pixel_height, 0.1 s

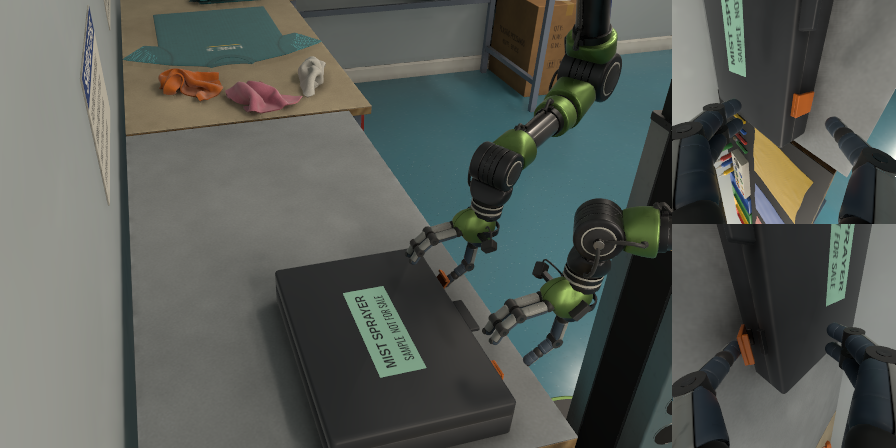R 187 802 1044, -68 71 -19, -68 -71 -19, 93, tips 0 -56 146, 12 54 147, -12 54 147. L 289 776 803, -68 71 -19, 68 71 19, 93, tips 0 56 145, 12 -54 147, -12 -54 147. Base. Camera 884, 0 56 83, 100 0 0

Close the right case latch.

R429264088500500500499t500501500i500500500m500500501 L512344108500500500500t500500500i500500500m500500500 B500500500
